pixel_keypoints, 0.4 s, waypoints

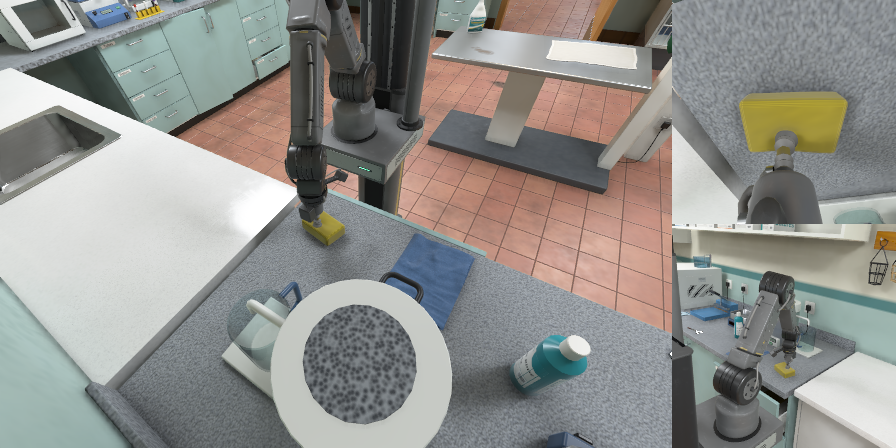R -46 2 769, 6 65 75, 84 38 -40, 40. Base. Camera 1505, -7 -65 -76

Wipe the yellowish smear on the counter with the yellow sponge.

R477440521474485518493498519
